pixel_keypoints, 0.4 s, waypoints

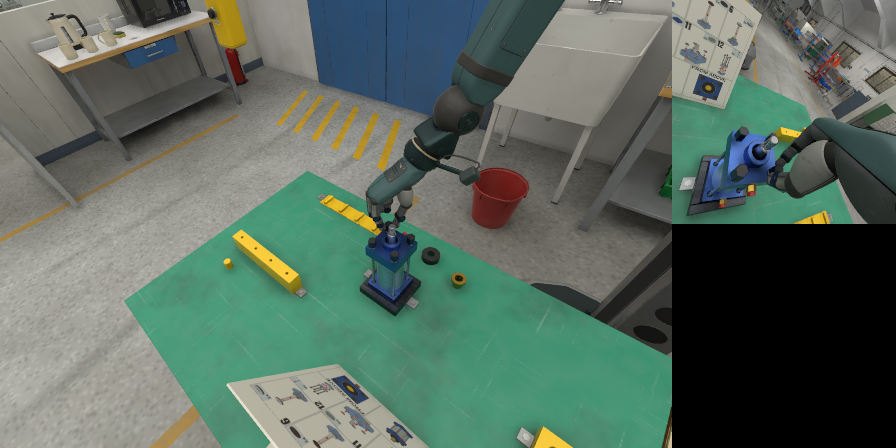R 104 -2 628, 11 68 72, -98 19 -4, 3, tips 17 34 125, 16 59 126, 6 45 69. Base. Camera 645, -11 -68 -72

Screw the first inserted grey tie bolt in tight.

R552425499558494499544499499t491498500i507502500m500500499 B500500500
